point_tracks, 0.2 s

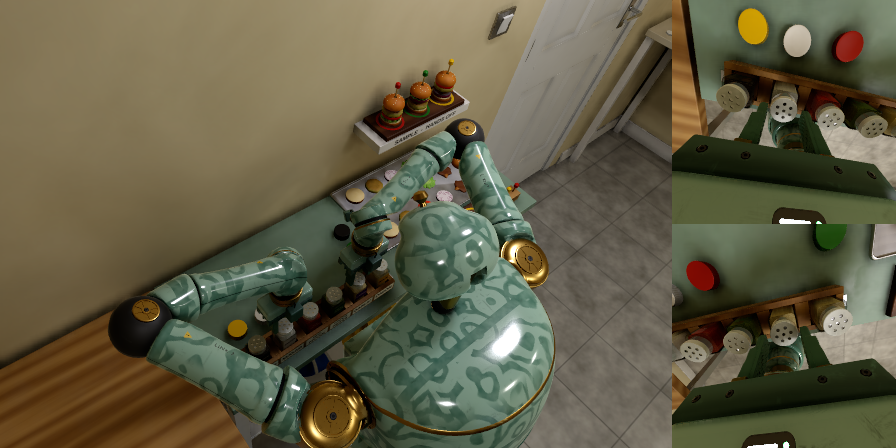R 55 123 1222, -9 62 78, 78 -44 44, 44. L -115 218 1127, -9 62 78, 78 -44 44, 44. Base. Camera 1144, 9 -62 -78
0: (364.4, 244.8, 1.129)
1: (347.4, 280.1, 1.208)
2: (367.4, 267.2, 1.237)
10: (284.1, 293.1, 1.033)
11: (295.3, 313.1, 1.141)
12: (271.5, 328.1, 1.112)
base: (0.000, 0.000, 0.000)

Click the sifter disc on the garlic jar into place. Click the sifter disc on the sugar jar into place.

0: (364.2, 244.5, 1.128)
1: (347.3, 279.8, 1.208)
2: (367.3, 266.9, 1.236)
10: (284.2, 293.2, 1.033)
11: (295.3, 313.1, 1.141)
12: (271.6, 328.1, 1.112)
